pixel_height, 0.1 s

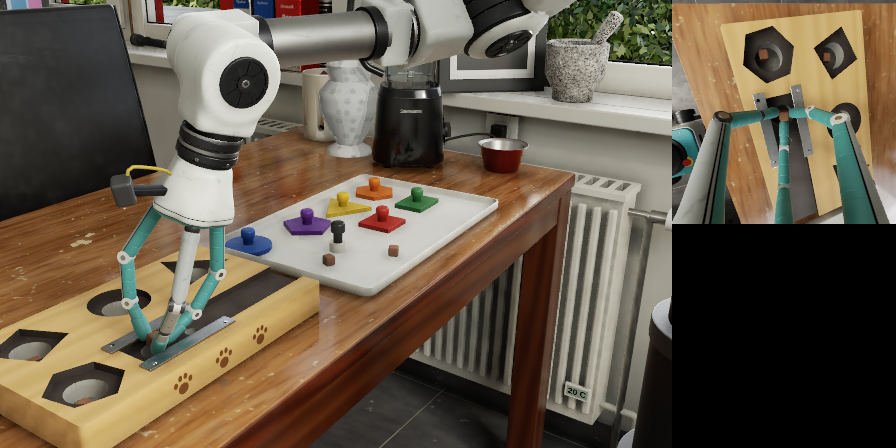R -189 379 673, -31 95 0, -24 -8 97, 14, tips 0 -15 199, 11 8 200, -10 6 199. Base. Camera 430, 0 35 94, 100 0 0

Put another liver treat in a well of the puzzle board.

R157329057500500500504t500499500i502500499m497501499 B500500500
